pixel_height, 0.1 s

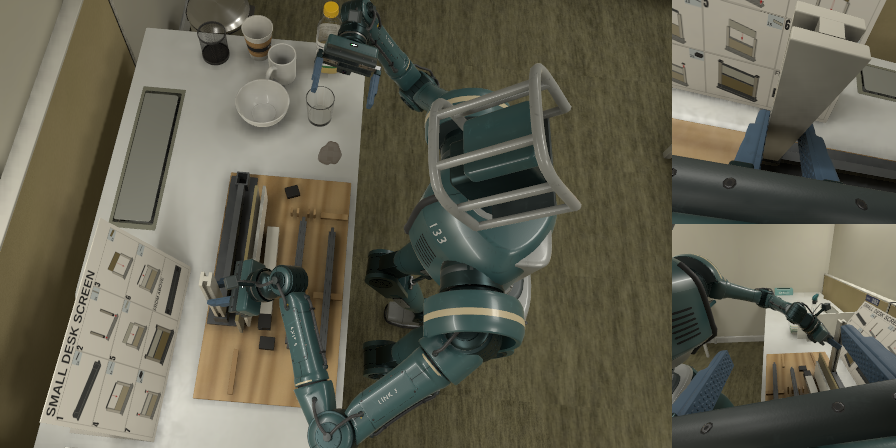R 58 1017 757, -16 7 -98, -96 -23 14, 110. L -208 1255 395, -78 62 6, 8 0 100, 30. Base. Camera 1443, 4 91 41, 100 -4 0

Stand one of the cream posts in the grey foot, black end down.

R341095421500501497500 L215293188500500500471
